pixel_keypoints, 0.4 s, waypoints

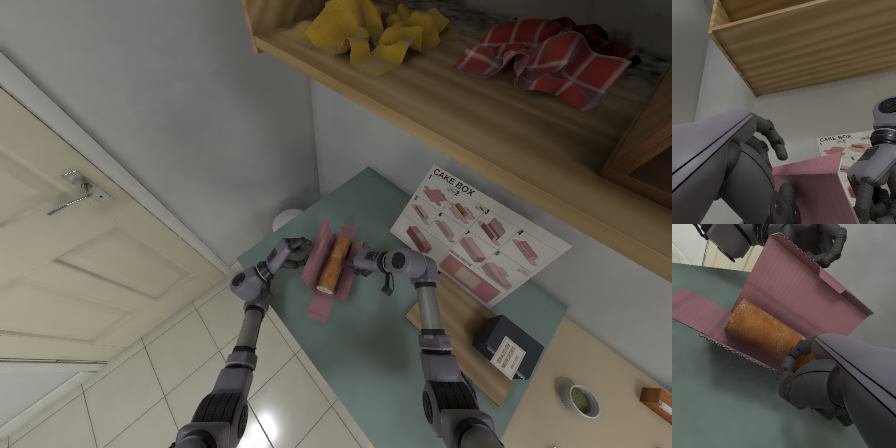R 88 168 784, -2 52 85, -86 -45 26, 0, tips 32 78 94, 27 111 120, 5 40 64, -11 37 59, -27 36 55. L -78 86 716, 88 -6 48, -16 90 41, 15, tips 15 -26 108, 23 -68 110, 5 -44 74, -11 -40 66, -27 -38 60. Base. Head 0 57. Camera 786, 0 -54 -84

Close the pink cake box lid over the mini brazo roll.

R541554438535571456530567453t500500500i500500501m500499501r500500500l500499500 L440542493476544494478535500t500500500i500501500m500500500r500500500l500500499 B500500500 E500500
